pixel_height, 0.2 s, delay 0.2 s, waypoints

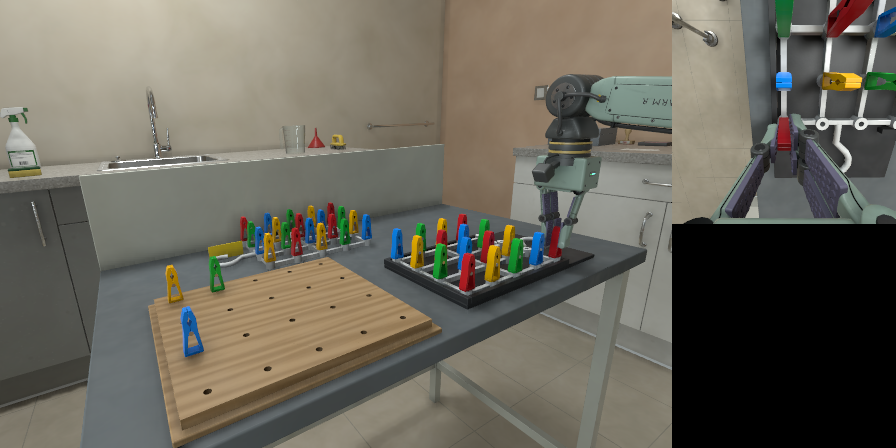R 401 219 636, 0 100 0, -50 0 86, 12. Camera 281, -1 27 96, 100 4 0

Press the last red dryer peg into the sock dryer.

R556234066500499500494
